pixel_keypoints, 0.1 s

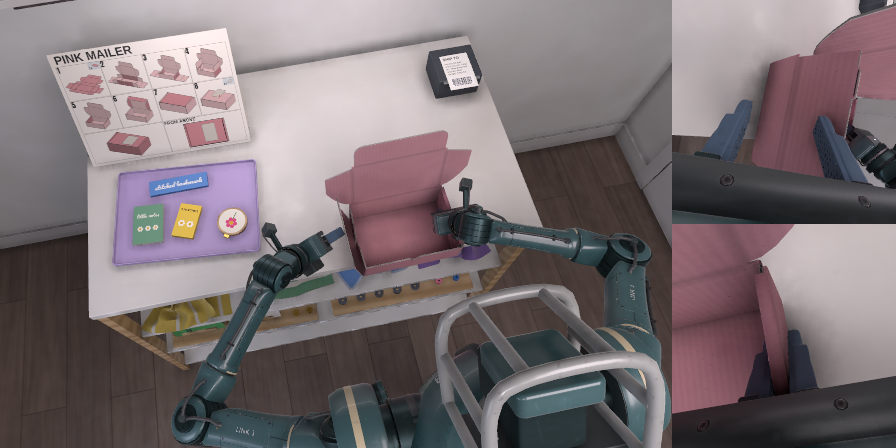R 269 -27 1329, -11 -18 98, 98 -21 7, 10. L -17 35 1220, 52 -29 80, 68 -43 -59, 60. Base. Camera 2032, -2 -41 -91

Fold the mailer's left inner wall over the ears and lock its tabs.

R622499512602487511611484511 L470530506510490507484514508 B500500500
